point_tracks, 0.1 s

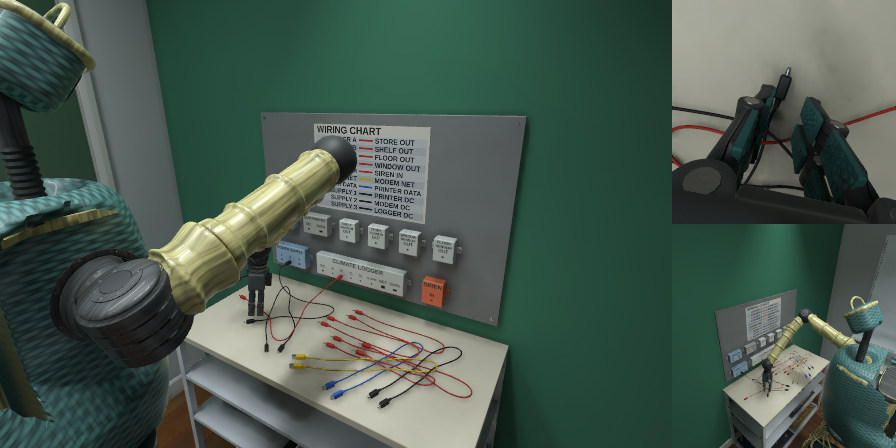R -278 292 1318, -10 94 32, -14 -33 93, 28. Camera 766, -2 -94 -34
0: (256.2, 275.8, 1.279)
1: (254.8, 310.5, 1.295)
2: (255.5, 303.0, 1.340)

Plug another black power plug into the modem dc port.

0: (256.5, 276.5, 1.280)
1: (255.0, 311.1, 1.296)
2: (255.8, 303.7, 1.341)
